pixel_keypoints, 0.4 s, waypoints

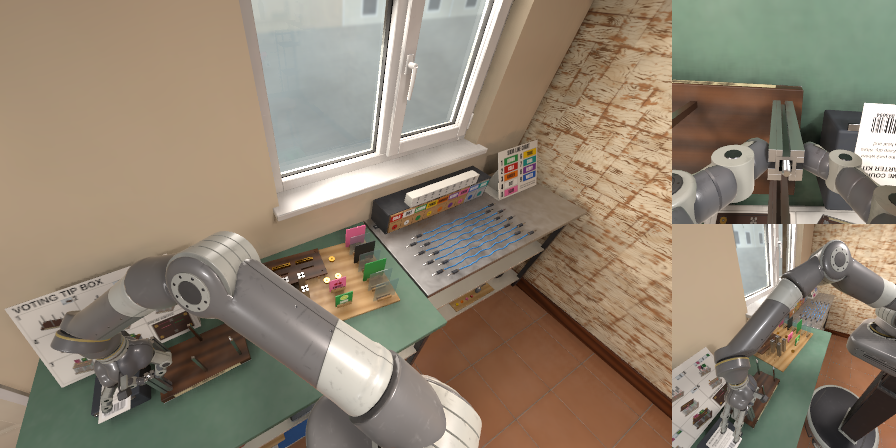R -514 420 730, -2 73 69, -88 31 -36, 17, tips 0 -21 175, 30 100 175, 0 20 178, -30 100 175. Base. Camera 963, 0 -71 -70

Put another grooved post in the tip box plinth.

R294702510321722506311730512t500499500i500500500m500499500r500500500 B500500500
